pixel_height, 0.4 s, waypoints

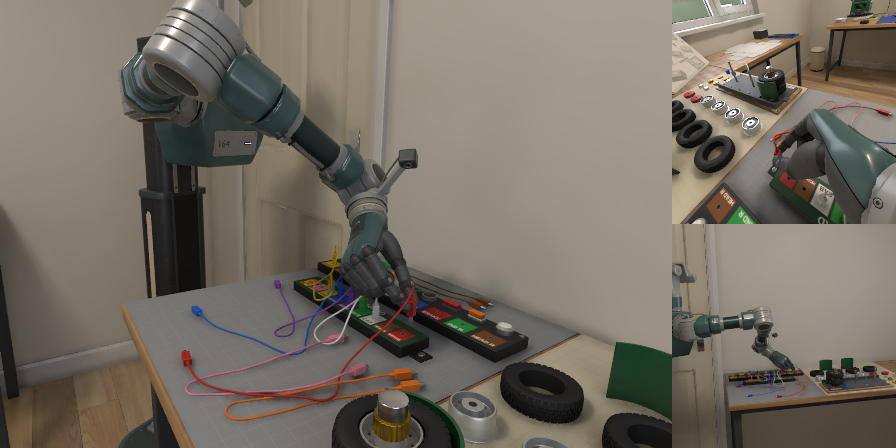R 100 216 529, 55 72 -42, -60 -1 -80, 0, tips 16 37 125, 16 57 126, 6 45 63, -10 43 56, -22 42 51. Base. Camera 293, 1 21 98, 100 -3 0

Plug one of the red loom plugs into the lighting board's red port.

R399307055495499506500t501510497i502490497m500500500r500500500l501500500 B500500500
